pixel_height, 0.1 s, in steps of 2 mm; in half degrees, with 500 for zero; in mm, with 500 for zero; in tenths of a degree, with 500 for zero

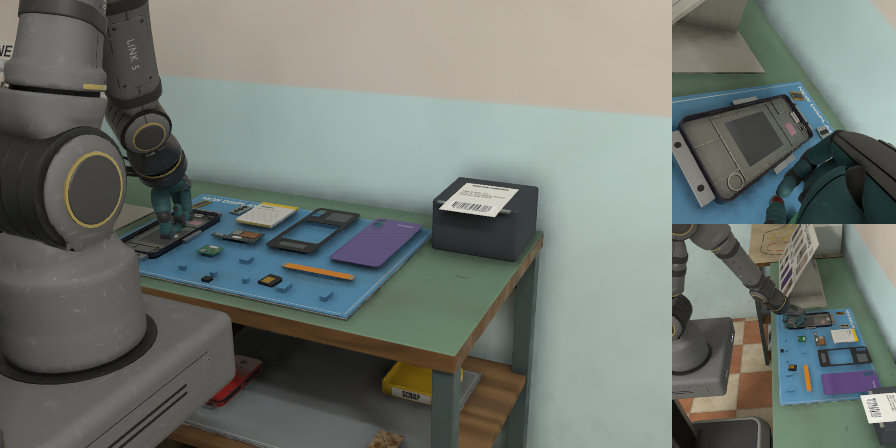R -232 425 1049, 0 100 -3, 20 3 98, 2, tips 15 28 90, 15 48 92, 6 37 56. Base. Camera 1278, -1 36 93, 100 3 0

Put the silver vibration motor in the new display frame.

R158237425499508500498t501504498i501497498m500500500 B500500500
